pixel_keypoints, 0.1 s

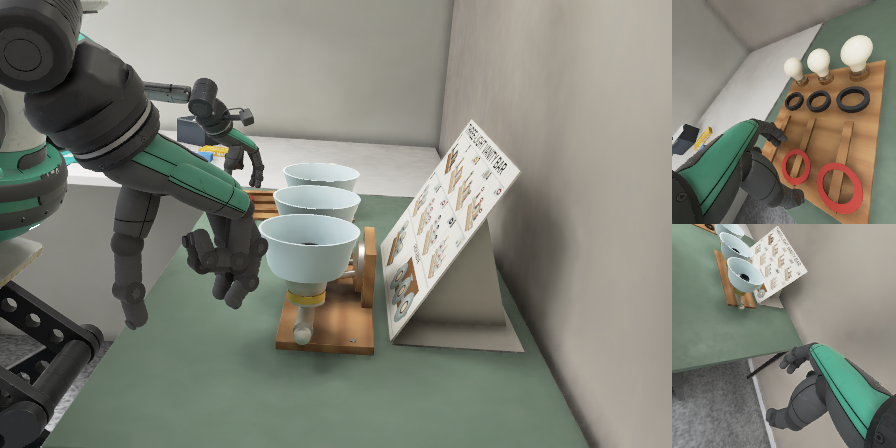R -114 55 548, -5 96 29, 75 -15 64, 62, tips 14 8 124, 23 85 125, 6 85 126, -10 40 66, -22 39 60. L -205 -85 1586, -7 95 30, -57 21 -79, 74, tips 15 -2 124, 23 -91 126, 6 -91 125, -10 -40 66, -22 -39 60. Base. Camera 457, 6 -95 -30

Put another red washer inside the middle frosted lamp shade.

R347374500296627498397591503t500500500i500500500m500500500r500500499l501500500 L407372503391458505419448501t500497500i500504500m500505500r500500500l500500500 B500500500
